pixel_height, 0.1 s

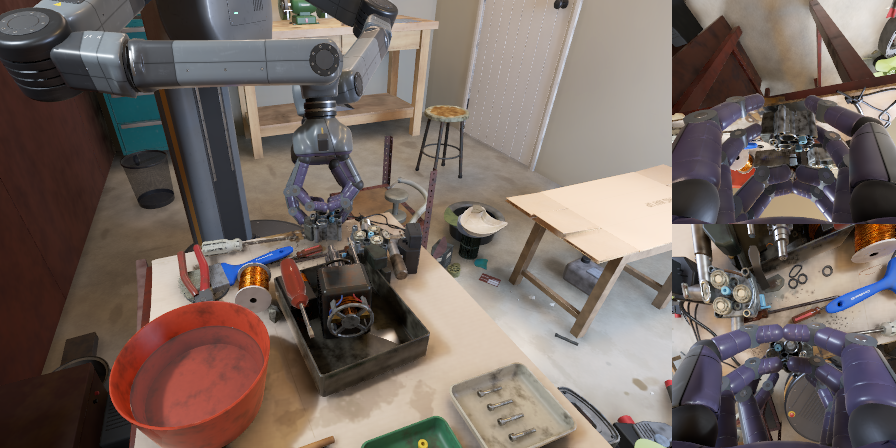R -24 394 656, 4 96 -29, -100 2 -9, 0, tips 22 -9 155, 22 8 156, -22 13 155, -22 -12 155. L -42 443 719, 3 88 -47, 100 0 6, 50, tips 22 35 176, 22 -34 176, -22 -39 177, -22 45 177. Camera 470, -1 54 84, 100 2 0

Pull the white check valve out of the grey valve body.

R326208082500500500501t500501499i500498499m500499500r500502499 L319214027500500500509t500506500i500493500m500540485r500454485
